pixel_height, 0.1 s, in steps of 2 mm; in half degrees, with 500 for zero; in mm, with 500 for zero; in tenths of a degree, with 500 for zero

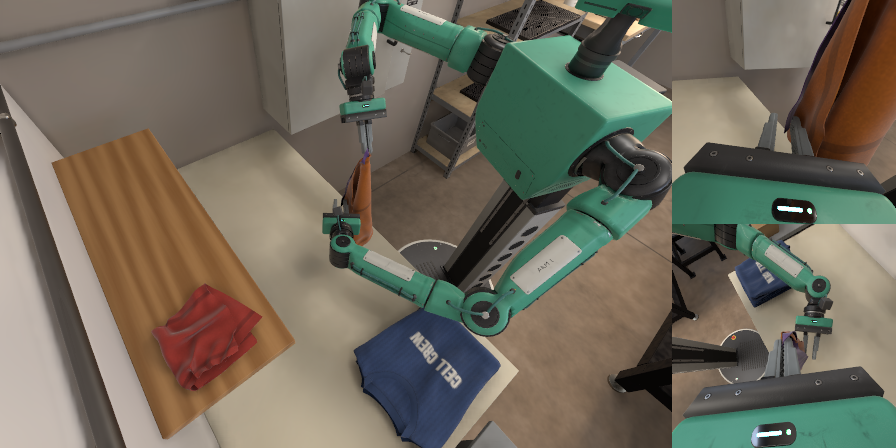R 112 564 655, 18 79 -58, -96 0 -29, 3. L 55 787 646, -1 20 98, 100 0 1, 20. Base. Camera 1776, 4 81 58, 100 -5 0

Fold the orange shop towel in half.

R366148606500500500498 L339203495500500500500 B500500500
